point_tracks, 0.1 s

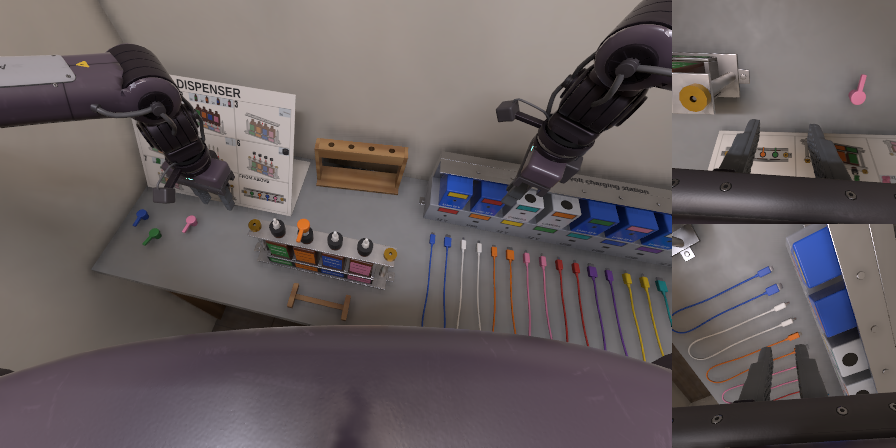R 328 -57 547, 0 48 88, 54 -74 41, 22. L -254 -50 629, 0 48 88, -96 -25 14, 46. Base. Camera 679, 0 -48 -88
0: (553.5, 146.6, 0.441)
1: (508.1, 200.3, 0.538)
2: (514.5, 184.8, 0.555)
10: (192.6, 162.8, 0.524)
11: (202.6, 196.0, 0.634)
12: (230.5, 203.4, 0.625)
base: (0.000, 0.000, 0.000)

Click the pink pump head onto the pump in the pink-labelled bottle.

0: (553.4, 146.6, 0.442)
1: (508.1, 200.3, 0.538)
2: (514.5, 184.8, 0.555)
10: (180.6, 167.0, 0.556)
11: (192.3, 197.5, 0.666)
12: (218.6, 204.7, 0.657)
